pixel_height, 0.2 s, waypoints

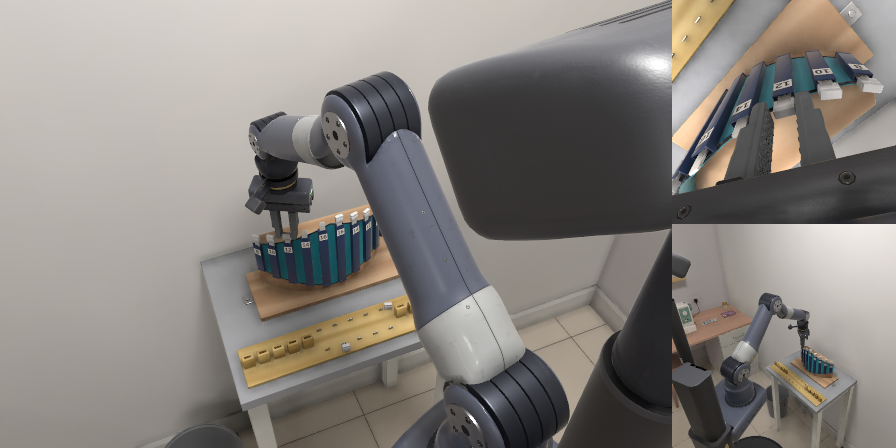R -131 785 819, 0 100 0, -99 0 14, 20. Base. Camera 976, -3 68 73, 100 4 0

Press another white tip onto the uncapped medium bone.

R286230192500500500511
